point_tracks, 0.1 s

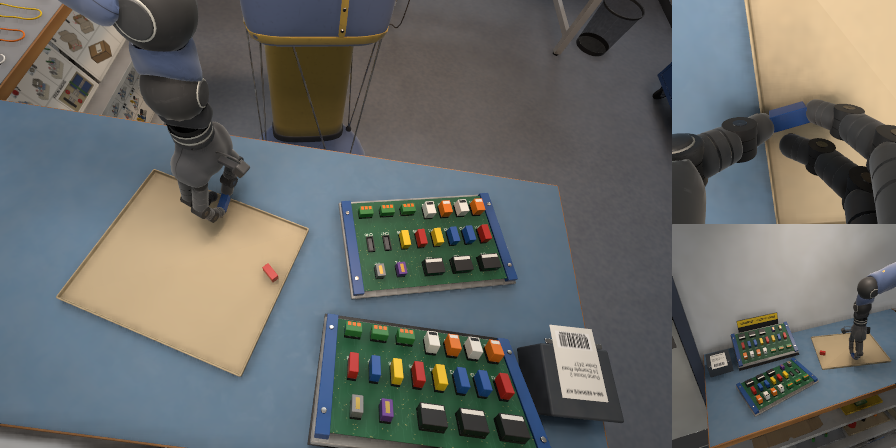R -224 -54 667, -8 43 90, -49 77 -42, 14, tips 0 -19 175, 15 27 179, -15 7 173. Camera 657, 9 -43 -90
0: (203.3, 157.3, 0.559)
1: (224.7, 188.6, 0.674)
2: (213.8, 201.3, 0.660)
3: (0.000, -0.019, 0.175)
4: (0.015, 0.027, 0.179)
5: (-0.015, 0.007, 0.173)

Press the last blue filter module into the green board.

0: (202.2, 154.1, 0.551)
1: (221.8, 188.8, 0.663)
2: (215.2, 196.4, 0.655)
3: (0.000, -0.005, 0.169)
4: (0.015, 0.003, 0.171)
